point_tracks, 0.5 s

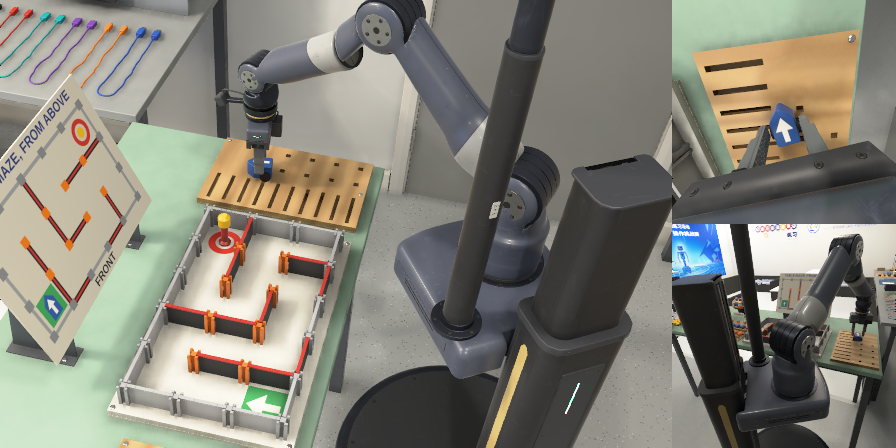R -162 -136 1781, -6 73 68, 3 -68 73, 44. Base. Camera 1168, 7 -73 -68
0: (259.4, 113.8, 1.699)
1: (257.8, 169.1, 1.757)
2: (260.7, 150.4, 1.804)
base: (0.000, 0.000, 0.000)

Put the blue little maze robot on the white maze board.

0: (259.2, 109.8, 1.690)
1: (258.7, 159.1, 1.765)
2: (259.7, 153.1, 1.780)
